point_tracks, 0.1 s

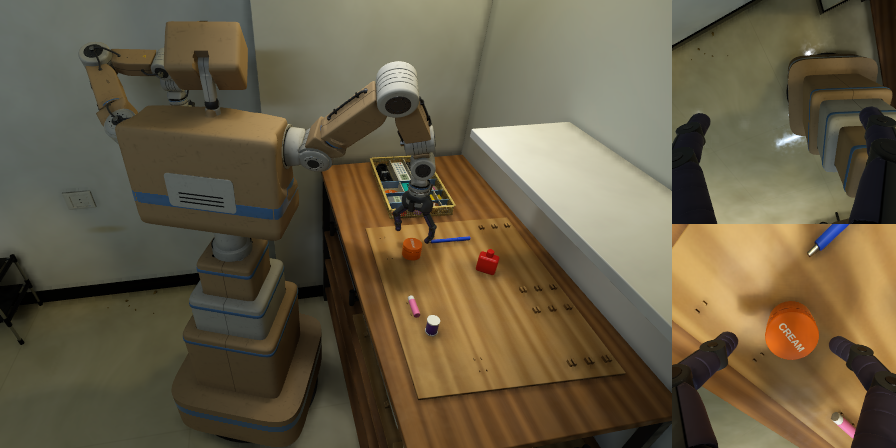R 230 27 1290, 0 79 61, 80 37 -47, 80, tips 0 -49 146, 0 48 146. L -537 -283 1557, -1 80 60, 98 12 -15, 126, tips 0 75 146, 0 -74 147. Base. Camera 882, 1 -80 -60
0: (416.5, 199.1, 1.216)
1: (397.2, 225.8, 1.313)
2: (426.7, 238.4, 1.266)
3: (0.000, -0.049, 0.146)
4: (0.000, 0.048, 0.146)
10: (180.0, 113.2, 1.485)
11: (205.8, 146.7, 1.546)
12: (168.4, 142.8, 1.568)
13: (0.000, 0.075, 0.146)
14: (0.000, -0.074, 0.147)
base: (0.000, 0.000, 0.000)

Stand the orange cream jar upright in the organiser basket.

0: (417.2, 202.6, 1.213)
1: (397.6, 229.7, 1.309)
2: (427.3, 242.3, 1.262)
3: (0.000, -0.048, 0.146)
10: (180.0, 113.2, 1.485)
11: (205.7, 146.8, 1.546)
12: (168.3, 142.8, 1.568)
